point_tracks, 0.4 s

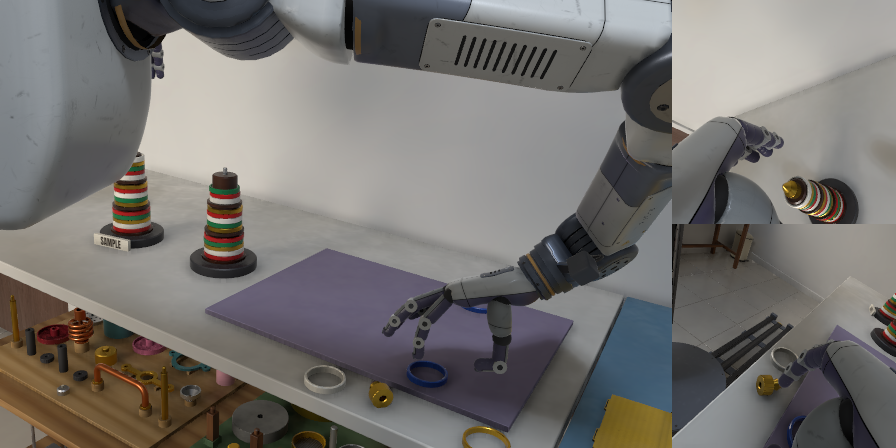R 141 167 774, -33 93 14, -91 -36 20, 80, tips 15 13 109, 21 86 125, 4 131 118, -15 128 112, -32 113 96. L -336 -260 1101, -7 94 32, -14 31 -94, 96, tips 15 12 123, 21 -106 124, 4 -106 125, -13 -107 122, -28 -104 102. Base. Camera 468, 7 -94 -32
0: (485.7, 269.2, 0.758)
1: (489.3, 376.2, 0.764)
2: (411.4, 343.5, 0.784)
3: (0.015, 0.013, 0.109)
4: (0.021, 0.086, 0.125)
5: (0.004, 0.131, 0.118)
6: (-0.015, 0.128, 0.112)
7: (-0.032, 0.113, 0.096)
10: (140.5, 0.6, 1.062)
11: (127.4, 76.5, 1.046)
12: (155.9, 70.8, 1.155)
13: (0.015, 0.012, 0.123)
14: (0.021, -0.106, 0.124)
15: (0.004, -0.106, 0.125)
16: (-0.013, -0.107, 0.122)
17: (-0.028, -0.104, 0.102)
base: (0.000, 0.000, 0.000)

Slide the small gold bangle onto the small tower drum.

0: (524.6, 319.4, 0.717)
1: (529.6, 431.9, 0.723)
2: (445.7, 397.8, 0.740)
5: (0.004, 0.131, 0.119)
7: (-0.033, 0.115, 0.094)
10: (140.5, 0.7, 1.062)
11: (127.3, 76.6, 1.046)
12: (155.9, 70.9, 1.155)
